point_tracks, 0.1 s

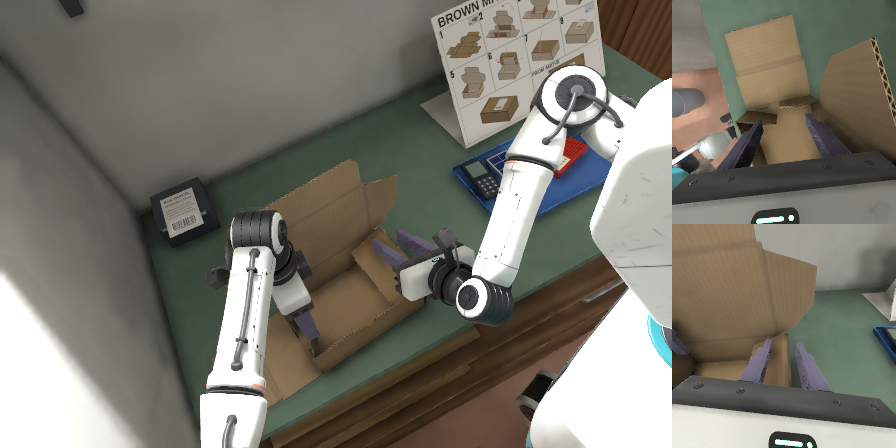R 102 34 876, -41 -29 86, 89 -31 32, 44. L -62 157 822, 16 56 81, -45 -70 56, 79. Base. Camera 833, -15 -56 -81
0: (426.1, 264.6, 0.773)
1: (374.6, 246.5, 0.866)
2: (403.3, 235.7, 0.886)
10: (283.5, 280.5, 0.724)
11: (289.4, 289.7, 0.850)
12: (311.9, 334.6, 0.794)
base: (0.000, 0.000, 0.000)

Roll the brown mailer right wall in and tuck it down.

0: (424.3, 264.5, 0.775)
1: (375.0, 246.8, 0.871)
2: (402.9, 236.5, 0.889)
10: (283.8, 281.4, 0.726)
11: (289.6, 290.1, 0.852)
12: (312.0, 335.2, 0.796)
